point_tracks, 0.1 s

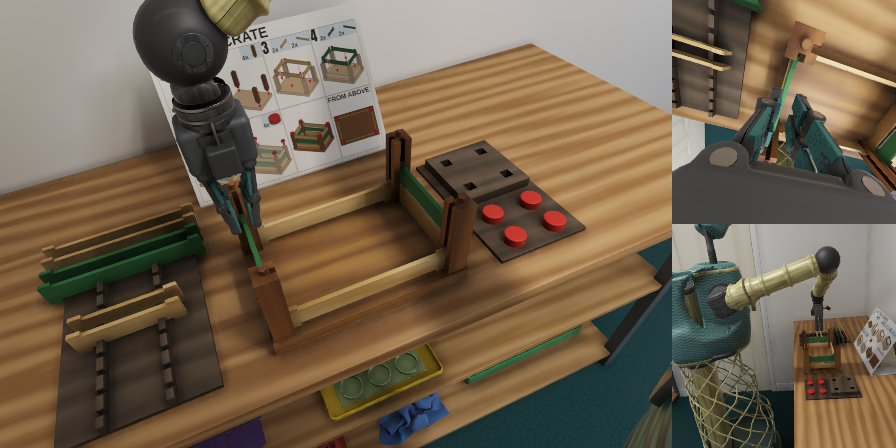R -130 -19 577, 8 69 71, 92 -32 21, 16. Base. Camera 1361, -9 -70 -71
0: (214.2, 134.7, 0.491)
1: (226.7, 213.4, 0.573)
2: (252.5, 205.0, 0.581)
base: (0.000, 0.000, 0.000)

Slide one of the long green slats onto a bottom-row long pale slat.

0: (194.0, 106.4, 0.469)
1: (210.1, 192.3, 0.551)
2: (237.5, 184.9, 0.557)
